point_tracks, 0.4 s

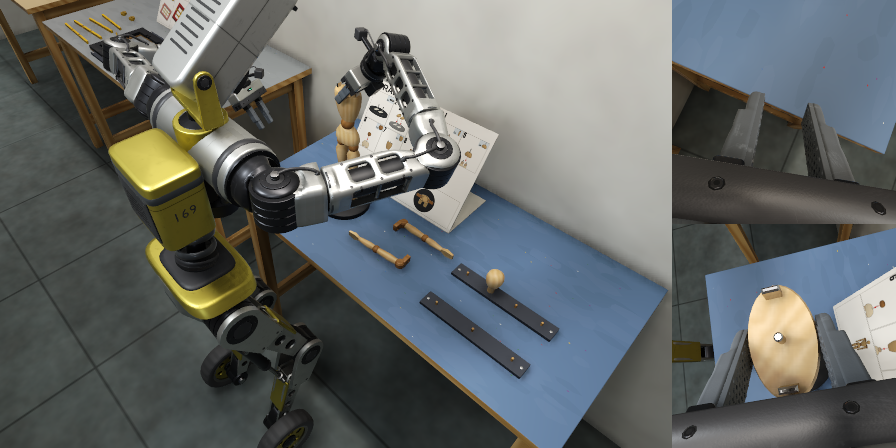R 30 -327 1175, -43 21 88, 72 -50 48, 49. L -223 -317 1458, 50 79 36, -56 61 -57, 31. Base. Camera 979, -1 -70 -72
0: (370.9, 68.9, 1.070)
1: (337.3, 98.1, 1.159)
2: (356.6, 87.9, 1.191)
10: (241.8, 87.0, 1.415)
11: (258.3, 125.4, 1.444)
12: (268.9, 117.4, 1.473)
base: (0.000, 0.000, 0.000)

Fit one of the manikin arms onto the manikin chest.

0: (370.9, 68.6, 1.070)
1: (333.9, 99.7, 1.153)
2: (359.8, 86.3, 1.197)
10: (241.8, 87.0, 1.415)
11: (258.3, 125.4, 1.443)
12: (268.9, 117.4, 1.472)
